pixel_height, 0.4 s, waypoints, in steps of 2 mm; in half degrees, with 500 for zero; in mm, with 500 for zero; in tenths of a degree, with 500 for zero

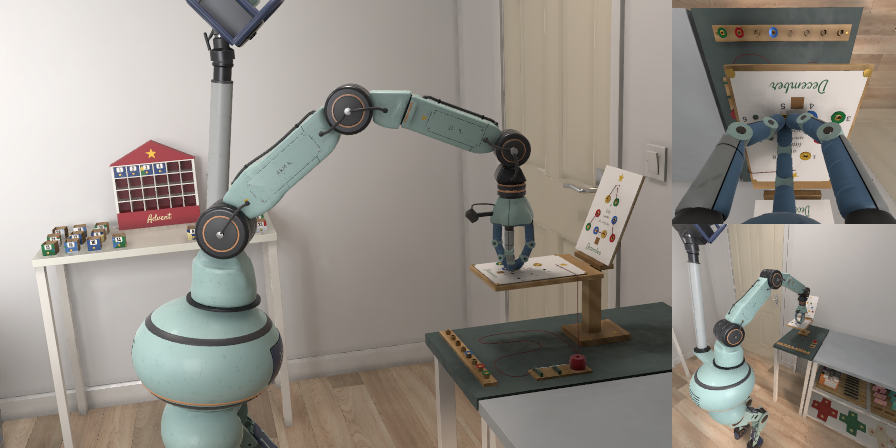R 347 514 1645, -1 100 0, 35 0 94, 3, tips 0 -8 147, 8 6 148, -8 6 147. Base. Camera 1517, -2 24 97, 100 7 0

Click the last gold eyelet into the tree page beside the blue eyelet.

R511265499500500500497t500511494i487491492m512492492 B500500500
